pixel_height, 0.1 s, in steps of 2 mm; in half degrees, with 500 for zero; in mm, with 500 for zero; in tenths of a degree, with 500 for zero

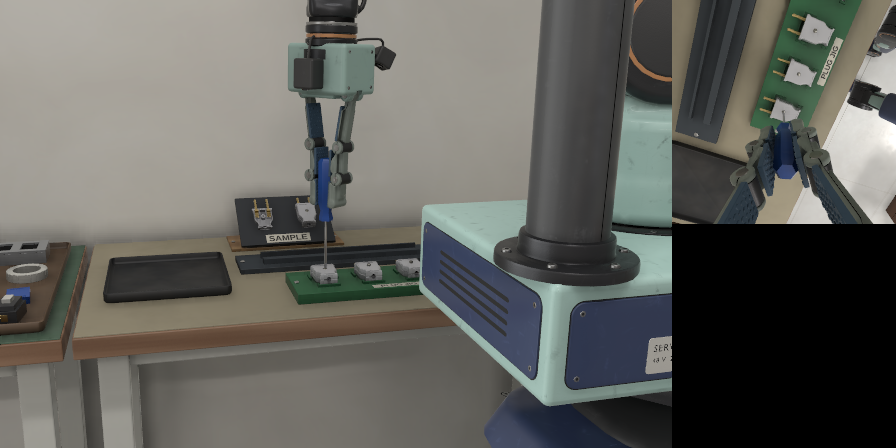R -9 193 936, -2 100 -2, 76 0 -66, 17. Base. Camera 1179, 0 25 97, 100 -1 0

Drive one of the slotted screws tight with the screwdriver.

R328188493500545499483
